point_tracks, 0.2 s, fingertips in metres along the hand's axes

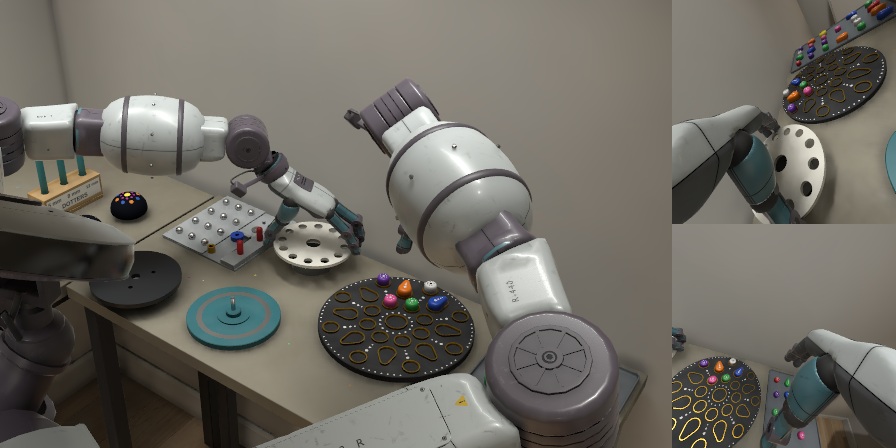R 159 6 1263, -2 84 54, 80 -31 51, 119, tips 21 -14 152, 30 130 154, 6 130 155. L -45 42 1623, 2 78 62, -99 -6 11, 119, tips 22 28 144, 30 -143 146, 5 -143 148. Camera 962, 2 -84 -54
0: (446.8, 157.6, 1.198)
1: (404.8, 241.7, 1.227)
2: (472.1, 213.5, 1.298)
3 thumb: (0.021, -0.014, 0.152)
4 index: (0.030, 0.130, 0.154)
5 middle: (0.006, 0.130, 0.155)
10: (309.3, 195.1, 1.548)
11: (277.1, 242.2, 1.631)
12: (347.2, 246.3, 1.615)
13 thumb: (0.022, 0.028, 0.144)
14 index: (0.030, -0.143, 0.146)
15 middle: (0.005, -0.143, 0.148)

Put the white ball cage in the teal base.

0: (446.5, 157.5, 1.197)
1: (404.5, 241.6, 1.226)
2: (471.8, 213.3, 1.297)
10: (297.1, 194.2, 1.515)
11: (264.7, 242.5, 1.597)
12: (336.3, 246.3, 1.583)
13 thumb: (0.021, 0.025, 0.144)
14 index: (0.029, -0.135, 0.149)
15 middle: (0.006, -0.137, 0.149)
